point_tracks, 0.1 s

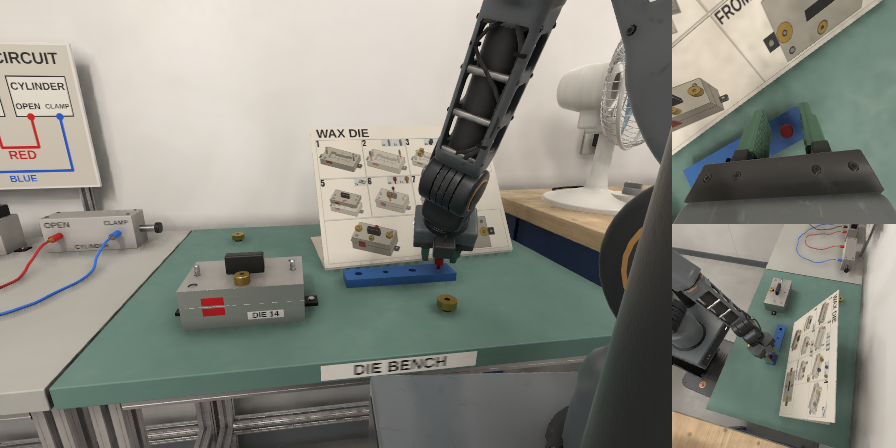R 190 48 603, 16 55 82, 97 7 -23, 38. Base. Camera 276, -1 -95 -30
0: (446.1, 211.7, 0.505)
1: (422.3, 247.9, 0.610)
2: (454.9, 250.5, 0.597)
base: (0.000, 0.000, 0.000)

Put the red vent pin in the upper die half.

0: (446.1, 211.6, 0.505)
1: (432.8, 248.7, 0.606)
2: (444.1, 249.6, 0.601)
